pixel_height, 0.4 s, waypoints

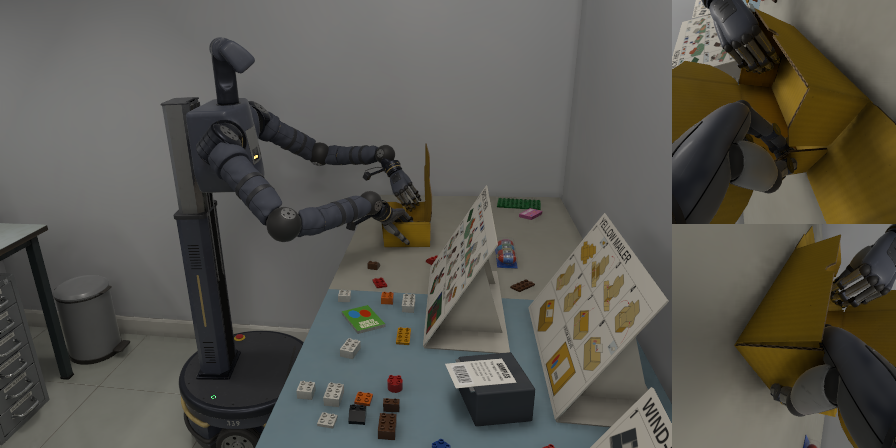R 196 701 1666, 60 79 -8, 13 0 99, 4, tips 15 37 124, 21 56 124, 4 57 124, -13 58 121, -28 58 110. L 240 667 1888, 54 84 -7, 11 0 99, 0, tips 16 -39 123, 21 -50 125, 7 -51 124, -12 -52 121, -27 -49 110. Base. Camera 726, -2 36 93, 100 5 0

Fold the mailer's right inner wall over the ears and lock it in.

R406246000500499496496t503524490i500490497m500497499r502497499l501499499 L410208051501500502500t506463479i497527485m498510495r500503499l500500500 B500500500
